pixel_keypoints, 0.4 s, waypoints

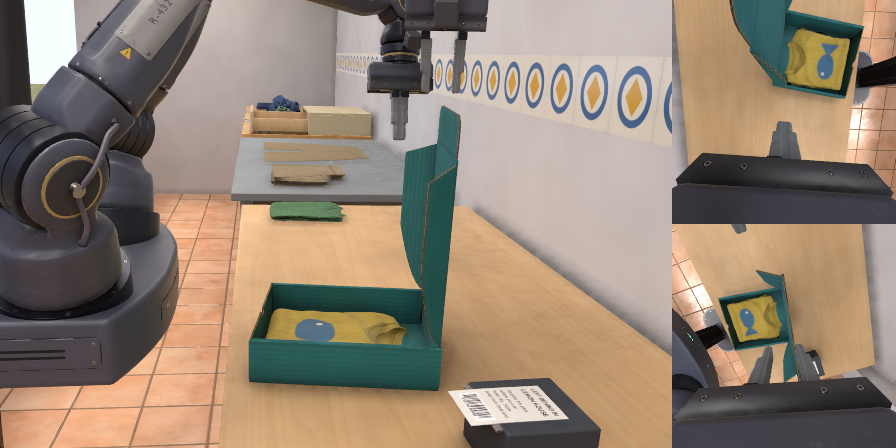R 150 -201 947, -2 96 30, 99 5 -10, 31. L 112 -161 1171, -1 100 4, -100 0 -7, 0. Base. Camera 458, 3 -97 -25

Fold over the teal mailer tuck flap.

R620161516595289507630292511 L567267497559368501570370500 B500500500
